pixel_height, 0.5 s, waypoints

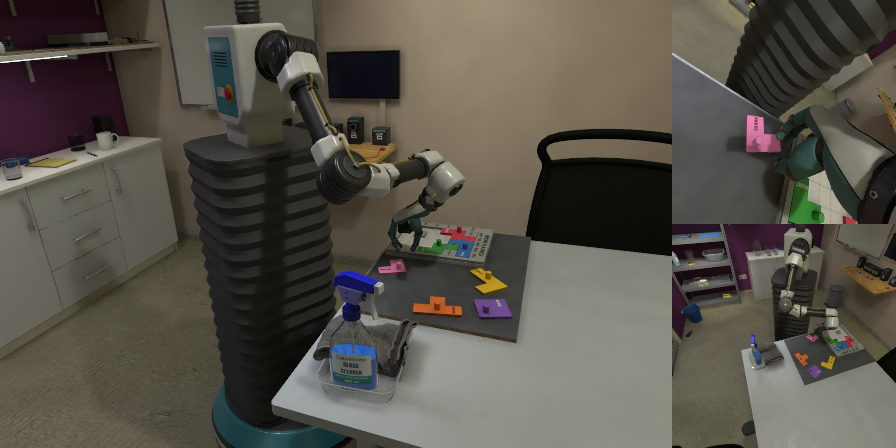R 165 587 1226, 0 100 0, -89 0 45, 25, tips 15 27 124, 24 67 126, 6 67 125, -10 40 66, -21 39 60. Base. Camera 664, -2 38 92, 100 5 0

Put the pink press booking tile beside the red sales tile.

R398254061499488500500t500500500i500500500m500500500r500500500l500500500 B500500500
